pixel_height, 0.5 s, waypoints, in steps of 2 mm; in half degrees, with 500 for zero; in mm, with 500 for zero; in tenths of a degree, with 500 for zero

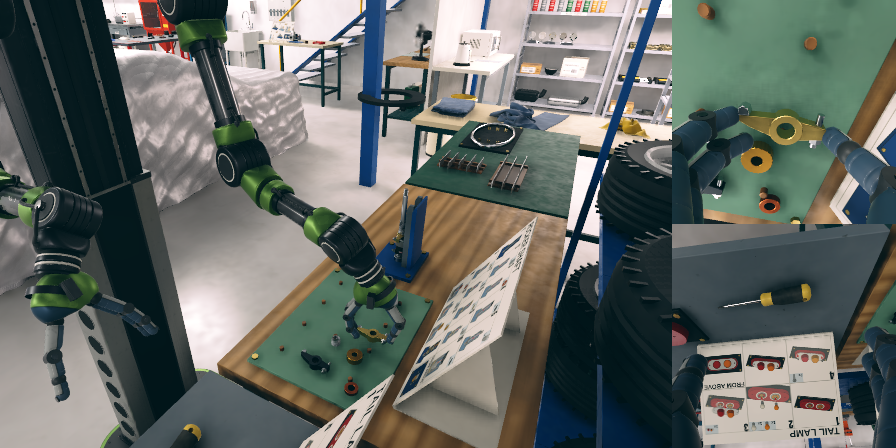R -354 502 463, 50 82 -29, 50 0 86, 126, tips 0 -75 146, 12 74 147, -12 74 147. L 84 653 671, 0 100 0, 94 0 -33, 62, tips 0 41 145, 12 -44 147, -12 -33 146. Base. Camera 1581, 0 49 87, 100 -1 0

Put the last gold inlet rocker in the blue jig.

R107355539t500500500i500500500m500500500 L368313477500428500485t500492499i500513499m500500500 B500500500
